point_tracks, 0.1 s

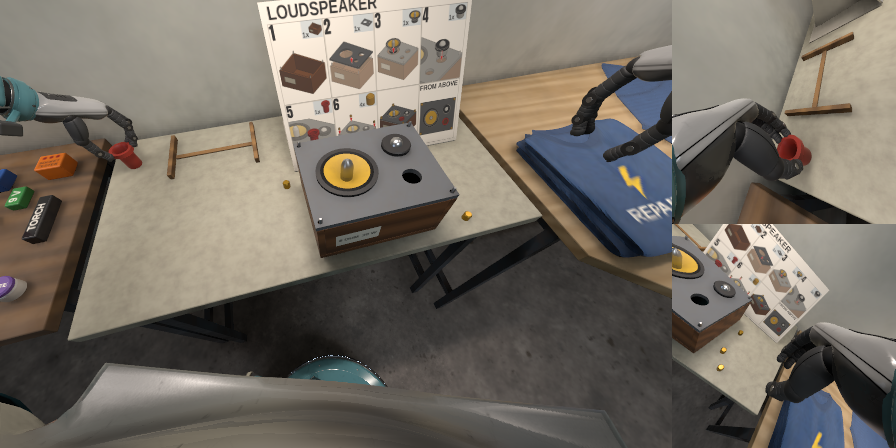R 348 -113 316, 0 51 86, -27 -83 49, 35, tips 15 22 124, 21 71 125, 4 72 126. L -481 -170 533, 0 52 85, -50 74 -45, 38, tips 15 -19 124, 21 -72 125, 4 -73 125. Base. Camera 425, 0 -51 -86
0: (728.1, 25.9, 0.213)
1: (616.9, 151.0, 0.302)
2: (583.2, 123.9, 0.329)
3: (0.015, 0.022, 0.124)
4: (0.021, 0.071, 0.125)
5: (0.004, 0.072, 0.126)
10: (66.9, 93.7, 0.430)
11: (106.1, 154.7, 0.520)
12: (129.9, 139.0, 0.546)
13: (0.015, -0.019, 0.124)
14: (0.021, -0.072, 0.125)
15: (0.004, -0.073, 0.125)
base: (0.000, 0.000, 0.000)

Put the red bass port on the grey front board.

0: (728.0, 25.9, 0.213)
1: (617.0, 151.1, 0.302)
2: (583.2, 123.9, 0.329)
3: (0.015, 0.021, 0.124)
4: (0.021, 0.072, 0.125)
5: (0.004, 0.071, 0.126)
10: (66.9, 93.4, 0.430)
11: (109.4, 152.4, 0.522)
12: (127.0, 140.7, 0.542)
13: (0.016, -0.039, 0.120)
14: (0.020, -0.060, 0.122)
15: (0.004, -0.066, 0.123)
